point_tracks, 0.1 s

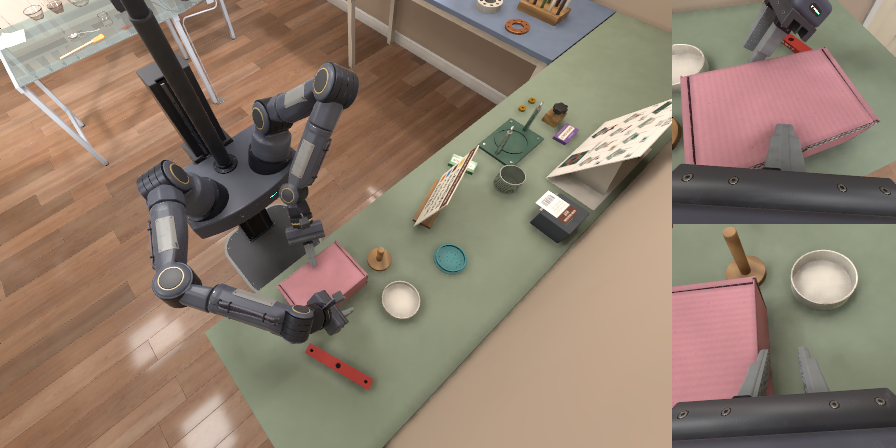R 28 241 934, 53 2 85, 60 69 -40, 32. L -71 117 982, 23 94 24, -96 26 -8, 0. Base. Camera 1028, -5 -47 -88
0: (321.2, 313.3, 0.832)
1: (339.0, 297.5, 0.944)
2: (349.7, 311.3, 0.924)
10: (302.1, 224.3, 0.953)
11: (309.0, 261.4, 0.982)
12: (315.2, 259.7, 0.983)
base: (0.000, 0.000, 0.000)

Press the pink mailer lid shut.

0: (321.3, 313.3, 0.832)
1: (339.0, 297.5, 0.944)
2: (349.8, 311.3, 0.924)
10: (302.5, 225.7, 0.961)
11: (308.9, 262.6, 0.990)
12: (315.8, 260.6, 0.992)
